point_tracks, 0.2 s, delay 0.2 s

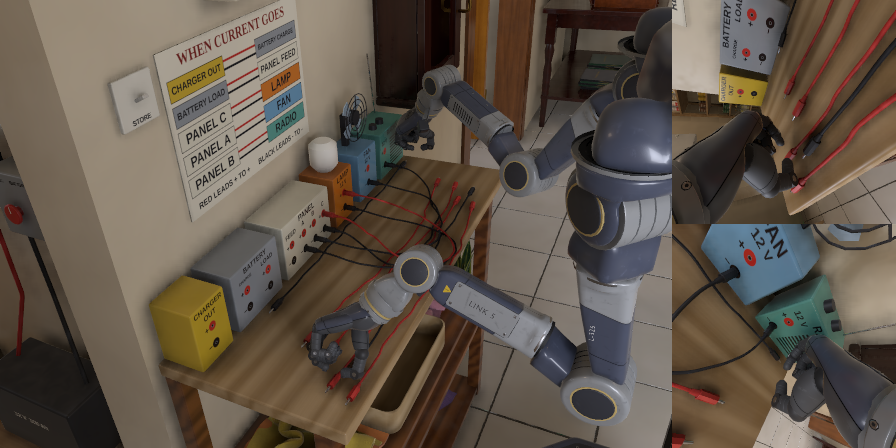R 215 -192 1611, 37 60 71, -86 -5 50, 8, tips 18 30 106, 18 64 108, 7 44 74, -10 40 66, -21 39 59. L -7 248 1016, -19 98 4, 87 19 -45, 11, tips 18 -27 107, 18 -64 108, 6 -43 74, -10 -41 66, -21 -38 59. Base. Camera 757, -7 -85 -52
0: (404.2, 115.2, 1.526)
1: (423.1, 148.8, 1.604)
2: (412.9, 148.9, 1.618)
3: (0.018, 0.030, 0.106)
4: (0.018, 0.064, 0.108)
5: (0.007, 0.044, 0.074)
6: (-0.010, 0.040, 0.066)
7: (-0.021, 0.039, 0.059)
10: (345.1, 303.6, 1.011)
11: (339.3, 378.1, 1.009)
12: (322.6, 372.3, 1.023)
13: (0.018, -0.027, 0.107)
14: (0.018, -0.064, 0.108)
15: (0.006, -0.043, 0.074)
16: (-0.010, -0.041, 0.066)
17: (-0.021, -0.038, 0.059)
base: (0.000, 0.000, 0.000)

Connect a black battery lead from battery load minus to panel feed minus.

0: (404.3, 115.3, 1.527)
1: (423.2, 148.8, 1.604)
2: (412.9, 148.9, 1.619)
4: (0.018, 0.063, 0.108)
10: (330.7, 258.2, 1.004)
11: (329.1, 332.9, 1.006)
12: (314.0, 329.0, 1.019)
13: (0.017, -0.030, 0.107)
14: (0.017, -0.064, 0.107)
17: (-0.021, -0.039, 0.059)
